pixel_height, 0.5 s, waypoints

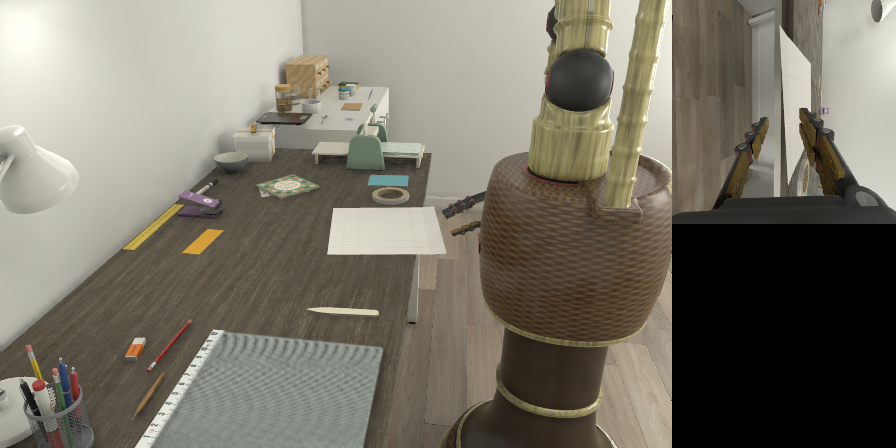R 311 674 1468, -92 38 -9, -38 -92 2, 50. Camera 693, -1 42 91, 100 3 0

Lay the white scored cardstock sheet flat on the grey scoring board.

R432222016500500501460
